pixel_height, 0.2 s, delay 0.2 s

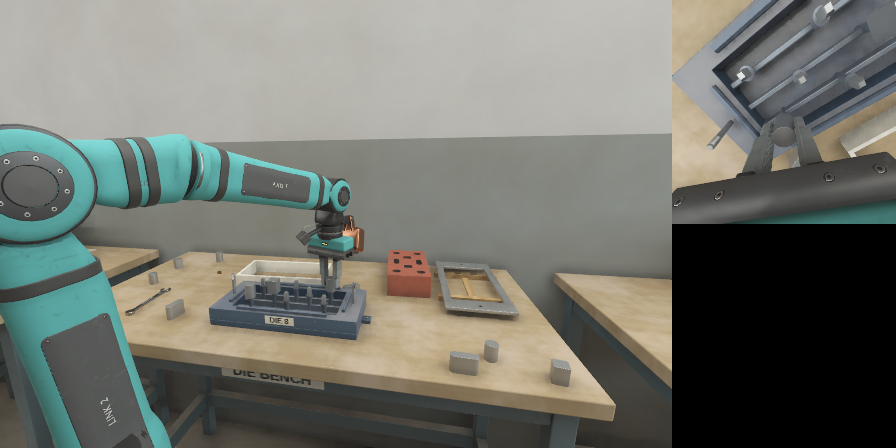R -17 325 794, 0 100 1, -83 0 55, 25. Camera 408, 0 21 98, 100 1 0

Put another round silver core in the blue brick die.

R330281082500500500513
